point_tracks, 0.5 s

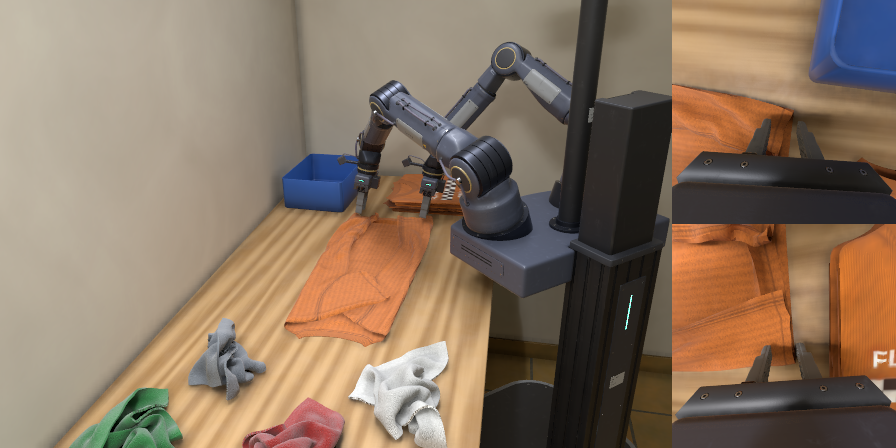R 280 -38 1907, -15 92 36, 28 -31 91, 35. L 81 -54 1966, -15 92 36, 28 -31 91, 37. Base. Camera 809, -5 -91 -41
0: (431.0, 175.0, 1.864)
1: (422.0, 213.5, 1.882)
2: (424.6, 208.4, 1.932)
10: (365.8, 171.5, 1.923)
11: (361.9, 204.0, 1.992)
12: (357.6, 209.0, 1.940)
base: (0.000, 0.000, 0.000)

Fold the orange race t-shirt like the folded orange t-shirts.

0: (431.2, 181.4, 1.873)
1: (422.1, 219.6, 1.892)
2: (424.7, 214.4, 1.942)
10: (365.8, 178.0, 1.932)
11: (361.9, 210.0, 2.001)
12: (357.7, 215.2, 1.950)
